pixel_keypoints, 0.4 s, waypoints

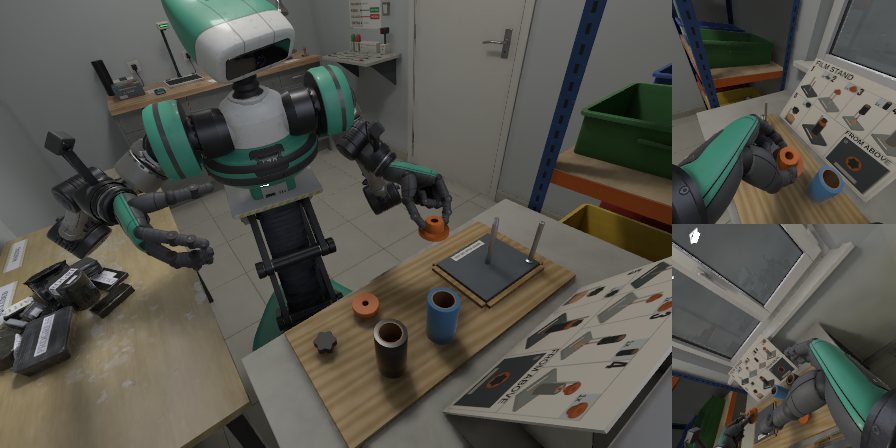R -194 -12 471, 98 -13 16, 20 75 -63, 96, tips 15 -12 123, 21 106 124, 4 106 125, -13 107 122, -28 104 102. L 187 -8 619, 24 96 -14, -97 23 -10, 18, tips 15 -24 124, 15 -70 125, 6 -45 63, -10 -43 56, -22 -41 51. Camera 591, -13 -79 -60

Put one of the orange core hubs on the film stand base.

R280501500370445500365532500 L636381535654464538663459539t501489498i501511498m500501501r500500500l500500500
